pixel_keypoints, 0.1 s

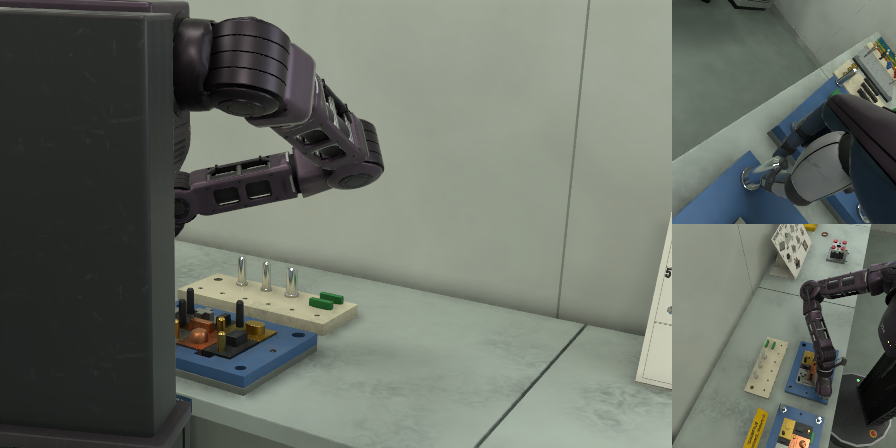R -340 123 1385, -6 97 24, -97 -11 23, 5, tips 14 27 104, 14 50 105, 5 38 52, -8 36 47, -19 35 43. Base. Camera 1371, 3 -97 -25

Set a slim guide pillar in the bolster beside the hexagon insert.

R280505500287617500274615500t500499500i500501500m500500500r500499500l500500501 B500500500
